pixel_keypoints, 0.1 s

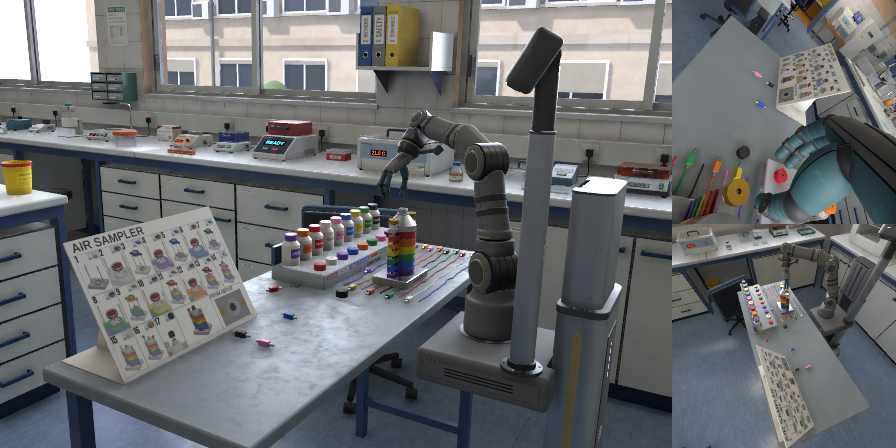R 163 -84 1773, -2 97 24, -83 12 -55, 38, tips 12 14 104, 18 65 105, 3 65 105. Base. Camera 606, 1 -97 -24

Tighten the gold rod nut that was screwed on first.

R558407505563468510551474499t500499500i500501500m500500500 B500500500
